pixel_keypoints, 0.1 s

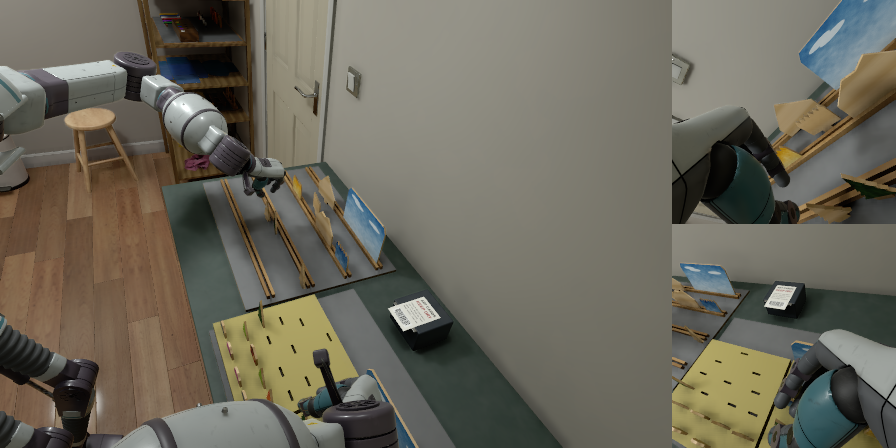R -32 296 676, -63 34 70, 74 -1 67, 19, tips 21 38 153, 30 78 154, 6 78 154. L -219 -107 1293, -21 47 86, -80 43 -43, 8, tips 21 -38 153, 23 -79 155, 9 -54 93. Base. Camera 881, 9 -78 -62

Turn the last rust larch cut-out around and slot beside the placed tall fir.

R529758499472767502488758497t500500501i500500500m500500501 L436416516426452511436444516t500500500i500500499m500500499 B500500500
